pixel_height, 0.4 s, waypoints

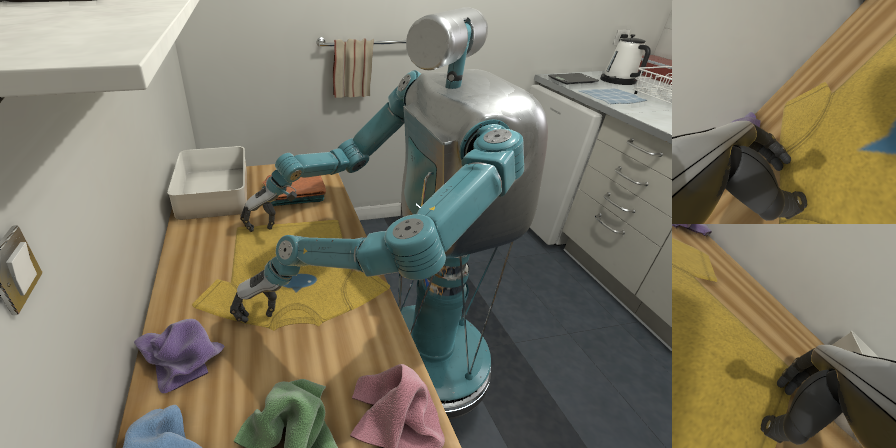R -240 756 1098, -1 100 0, -99 -1 -13, 41, tips 15 19 124, 21 75 125, 4 75 125. L -192 756 722, 0 100 0, 99 0 14, 41, tips 15 -18 124, 21 -74 125, 4 -75 125. Base. Camera 772, 0 56 83, 100 0 0

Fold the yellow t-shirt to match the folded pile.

R259226012500499499491t500505500i500495500m500496500 L256313012501500499490t500494501i500505501m500505500 B500500500
